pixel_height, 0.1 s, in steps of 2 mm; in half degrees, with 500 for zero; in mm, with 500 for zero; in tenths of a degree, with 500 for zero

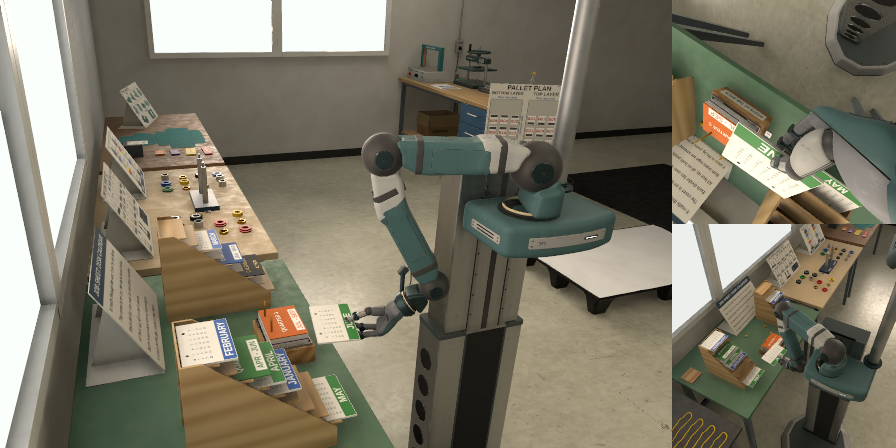R 54 781 1226, -100 5 -6, 4 99 11, 0, tips 15 38 123, 21 52 124, 5 52 124. Base. Camera 1750, 1 38 92, 100 -2 0

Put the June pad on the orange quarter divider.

R349321485500500500500t501518493i499492496m500496499 B443500500
